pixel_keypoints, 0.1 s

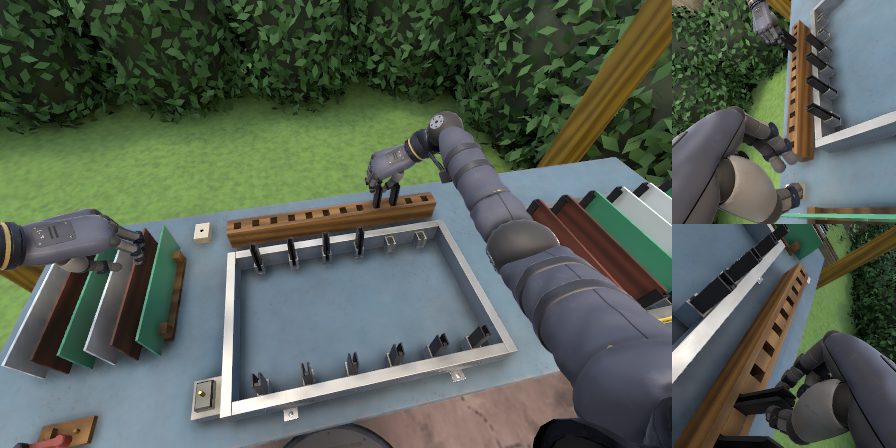R 114 -92 781, -11 44 89, -98 12 -17, 4, tips 15 33 125, 15 60 126, 6 43 74, -10 41 66, -21 39 60. L -357 62 495, -4 40 92, -82 51 -25, 18, tips 15 -31 124, 24 -63 125, 6 -63 126, -10 -40 66, -21 -39 60. Base. Camera 660, 0 -65 -76

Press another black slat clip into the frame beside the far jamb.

R554405500545446499538448501t502511496i502490496m500500497r500500498l500500497 L232515500276564499301544501t500500500i500500500m500500500r500500500l500500500 B500500500
